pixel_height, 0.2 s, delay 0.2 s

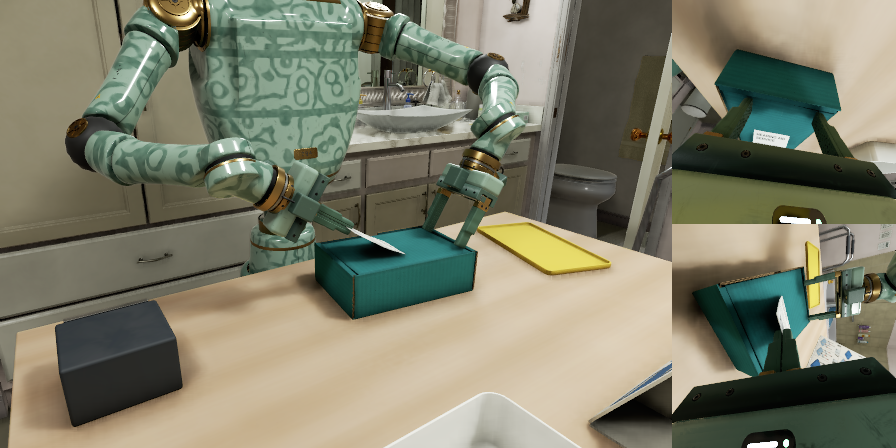R 12 242 690, 77 53 36, 48 -85 23, 0. L 199 282 767, -43 88 -21, 42 -1 -91, 84. Base. Camera 372, 0 33 94, 100 0 0

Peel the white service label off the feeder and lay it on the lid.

R365205159500500500500 L442223106504500497497 B500500500
